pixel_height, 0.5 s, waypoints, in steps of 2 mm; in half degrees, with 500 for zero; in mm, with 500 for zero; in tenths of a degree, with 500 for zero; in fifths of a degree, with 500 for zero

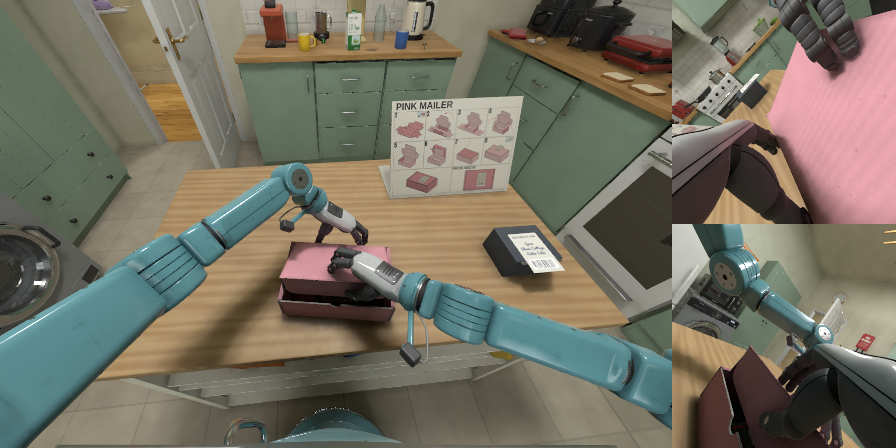R 15 450 244, -51 82 27, -57 -55 60, 43, tips 19 20 125, 21 77 126, 4 78 125. L 10 520 387, 0 100 0, -100 0 7, 96, tips 15 12 123, 21 -105 124, 4 -106 125. Base. Head 0 49. Camera 1377, 0 75 66, 100 0 0

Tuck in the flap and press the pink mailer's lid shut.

R344288457488503488504t499500500i499502500m500506500 L339243429500500500500t500500500i501499500m500500500 B500500500
